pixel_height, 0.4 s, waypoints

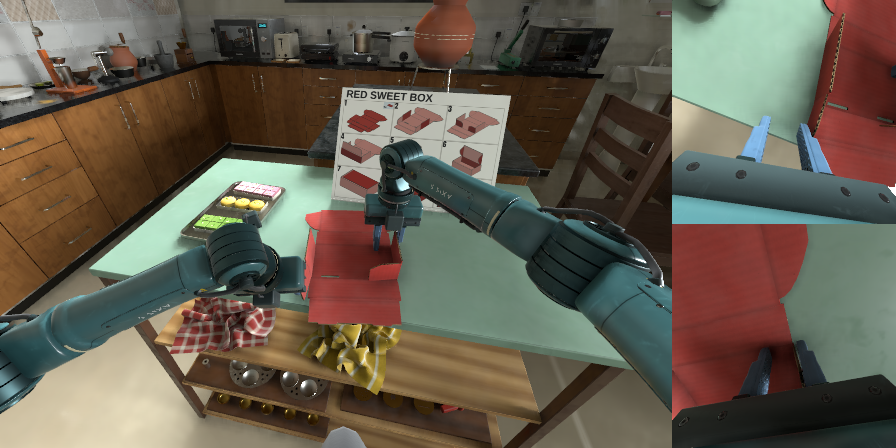R 113 431 492, -2 100 3, 100 2 -4, 34. L -94 420 355, 11 87 48, 99 -12 -2, 36. Base. Camera 445, 0 60 80, 100 0 0

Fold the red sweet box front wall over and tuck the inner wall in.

R385246006500500499500 L304285025499500503518 B500500500
